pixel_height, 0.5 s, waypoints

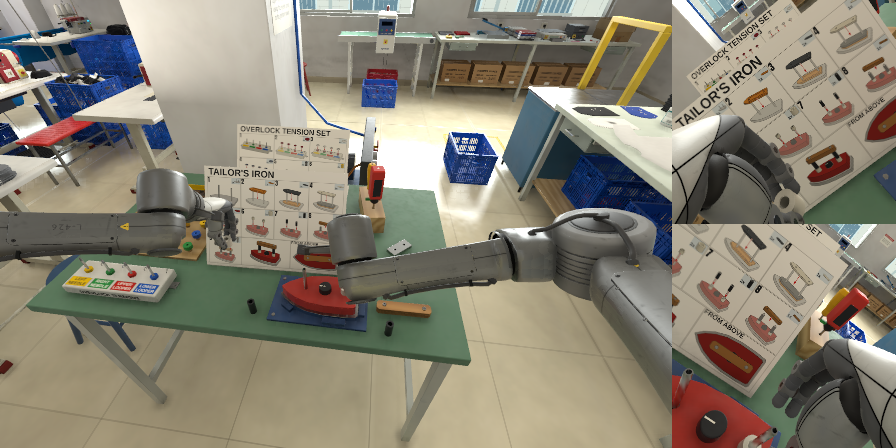R 23 544 473, -1 100 1, 13 0 99, 37, tips 14 24 134, 26 77 136, 7 77 135, -11 43 71. L -266 496 526, 0 100 0, -14 0 -99, 15, tips 16 -33 134, 25 -64 135, 7 -64 135, -11 -47 60. Base. Head 8 40. Camera 694, 0 65 76, 100 0 0

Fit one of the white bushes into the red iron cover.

R367279160500500500491t500503501i500499500m500499500r500500500 L273250188501499500485t497470488i498510496m498517491r500501500 B500500500
